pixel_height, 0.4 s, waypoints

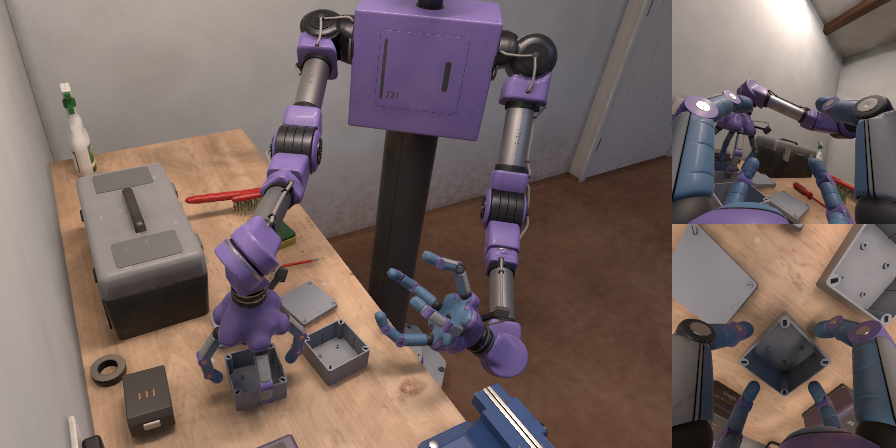R -117 830 659, 0 100 0, 35 0 -94, 119, tips 0 -70 178, 69 0 178, 0 69 179, -69 0 178. L 165 710 753, -81 -58 9, 57 -73 39, 124, tips 0 72 179, 72 0 178, 0 -71 179, -71 0 178. Camera 887, 3 60 80, 100 -4 0

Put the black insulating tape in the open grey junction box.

R201331125484527533504t500498500i502500500m500502500r498500500 L405288177500500500501t500500500i500500500m500500500r500500500
